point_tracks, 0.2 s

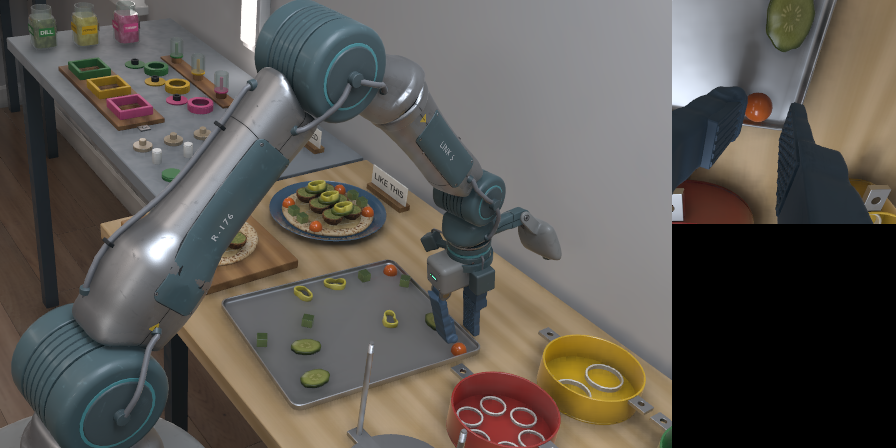R 202 156 1367, 8 80 59, 89 -33 32, 27. Base. Camera 868, 9 -85 -52
0: (466.8, 263.7, 1.296)
1: (453.5, 329.9, 1.359)
2: (479.2, 318.7, 1.375)
base: (0.000, 0.000, 0.000)

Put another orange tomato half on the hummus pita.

0: (464.7, 270.0, 1.302)
1: (451.6, 335.7, 1.365)
2: (477.2, 324.4, 1.380)
